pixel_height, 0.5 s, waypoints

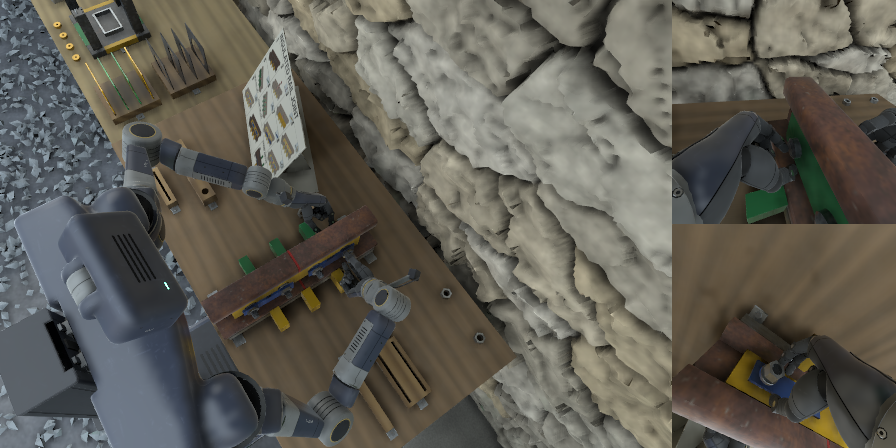R 110 1187 411, -54 21 81, 12 98 -18, 38, tips 15 21 124, 24 77 126, 6 73 125, -10 40 66, -21 39 59. L 46 1198 510, 40 71 -58, -83 0 -56, 10, tips 15 -30 124, 15 -65 126, 6 -43 74, -10 -40 66, -21 -39 60. Base. Camera 1286, 6 91 40, 100 -7 0

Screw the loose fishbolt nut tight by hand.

R351253130500500500496t500501500i499492499m500500500r500500500l500500500 L324228088500500500501t500500500i500500500m500500500r500500500l500501499 B500500500
